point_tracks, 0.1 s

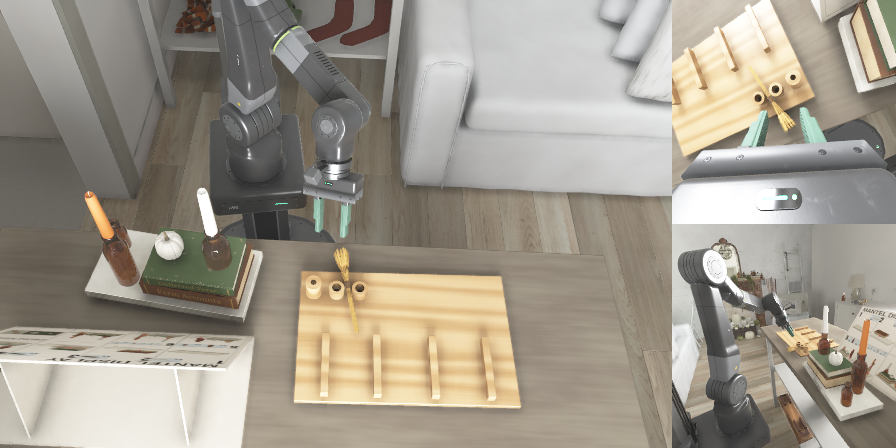R -9 8 1294, -4 90 44, -92 -20 32, 44. Base. Camera 1204, 2 -58 -81
0: (332.8, 172.1, 1.241)
1: (345.2, 230.0, 1.283)
2: (316.2, 223.7, 1.304)
base: (0.000, 0.000, 0.000)

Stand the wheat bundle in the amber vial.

0: (336.2, 182.4, 1.260)
1: (351.6, 237.2, 1.308)
2: (321.0, 234.8, 1.317)
